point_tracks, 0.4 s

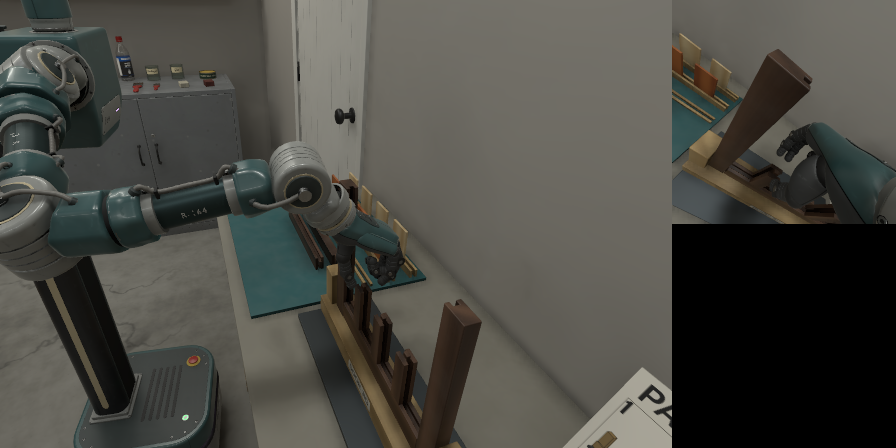R 48 85 630, 0 86 51, 94 -17 28, 33, tips 14 23 124, 24 71 126, 6 71 125, -10 41 66, -22 40 59. Base. Camera 571, 1 -86 -51
0: (368.7, 210.4, 0.568)
1: (349.6, 280.0, 0.622)
2: (380.5, 273.2, 0.637)
3: (0.014, 0.023, 0.124)
4: (0.024, 0.071, 0.126)
5: (0.006, 0.071, 0.125)
6: (-0.010, 0.041, 0.066)
7: (-0.022, 0.040, 0.059)
base: (0.000, 0.000, 0.000)

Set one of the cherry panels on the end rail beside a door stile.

0: (400.2, 152.6, 0.586)
1: (383.2, 229.8, 0.625)
2: (413.2, 224.4, 0.640)
3: (0.015, 0.023, 0.124)
6: (-0.010, 0.041, 0.067)
